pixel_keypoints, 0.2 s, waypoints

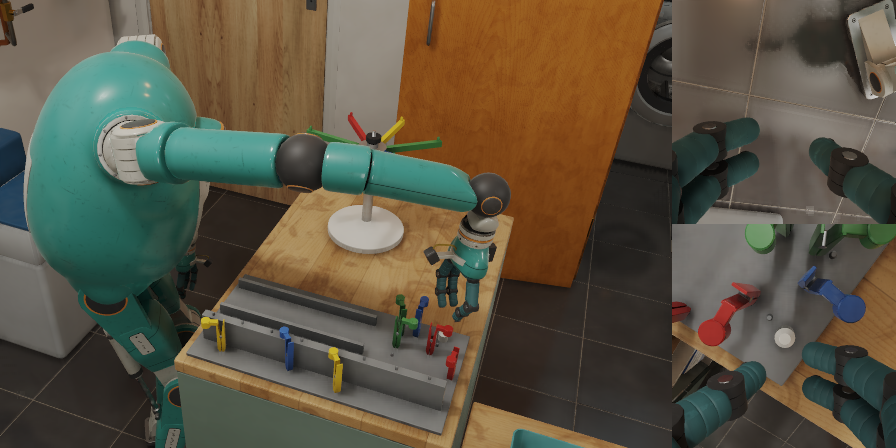R 210 147 1259, -15 83 54, -30 -56 77, 21, tips 0 -20 146, 12 19 147, -12 19 147. L -467 204 2186, -11 85 51, -17 49 -85, 30, tips 0 24 146, 12 -23 147, -12 -23 147. Base. Camera 1829, 5 -81 -58

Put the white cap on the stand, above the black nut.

R628564510618653510607628512t500501499i500500500m500500500 L350549500347604498354588502t500500500i500500500m500500500 B500500500
